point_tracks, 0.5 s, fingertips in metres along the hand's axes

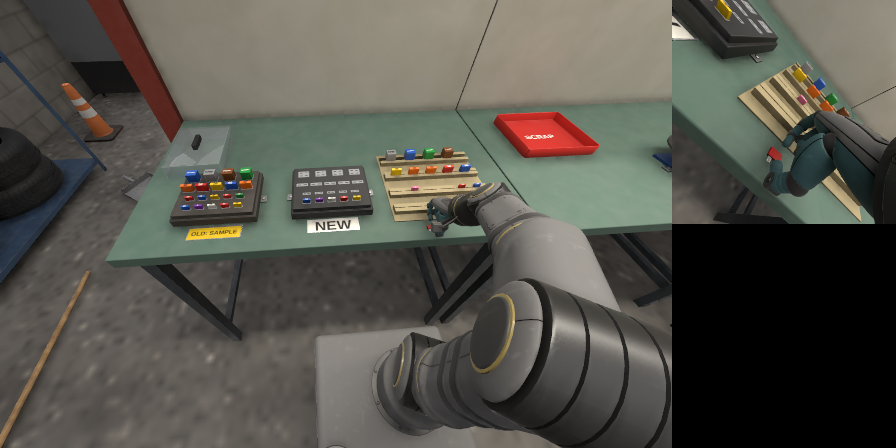R 245 4 636, 0 62 78, -8 -78 62, 13, tips 15 21 91, 15 55 91, 5 37 55. Base. Camera 505, 0 -62 -78
0: (448.4, 190.3, 0.542)
1: (433.7, 229.8, 0.625)
2: (429.5, 219.5, 0.646)
3 thumb: (0.015, 0.021, 0.091)
4 index: (0.015, 0.055, 0.091)
5 middle: (0.005, 0.037, 0.055)
base: (0.000, 0.000, 0.000)

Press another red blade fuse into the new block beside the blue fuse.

0: (454.2, 178.5, 0.515)
1: (438.0, 221.4, 0.599)
2: (433.5, 211.0, 0.619)
4 index: (0.015, 0.057, 0.091)
5 middle: (0.005, 0.037, 0.061)
